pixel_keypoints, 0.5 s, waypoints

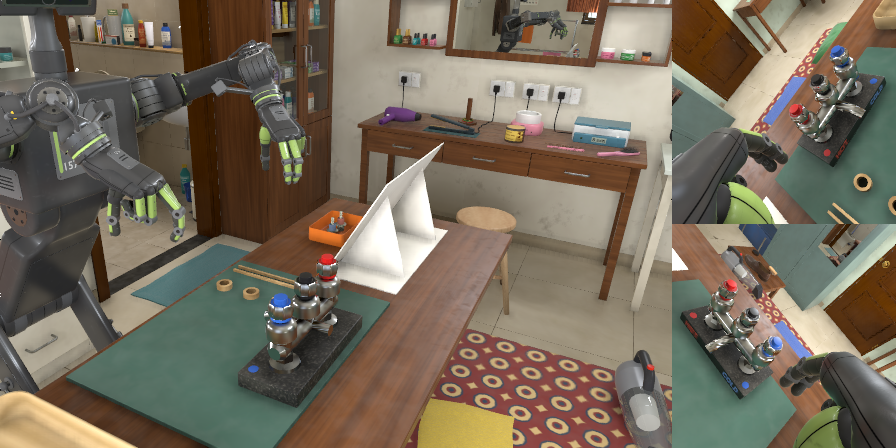R -300 10 854, -2 92 40, 100 5 -7, 85, tips 15 -3 124, 24 96 125, 6 96 125, -10 40 66, -22 39 59. L -124 -114 1163, -3 91 40, -63 -34 70, 84, tips 15 2 124, 23 -96 125, 6 -96 125, -10 -40 66, -21 -39 60. Base. Camera 652, 3 -92 -40

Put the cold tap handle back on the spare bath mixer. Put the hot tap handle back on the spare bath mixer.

done
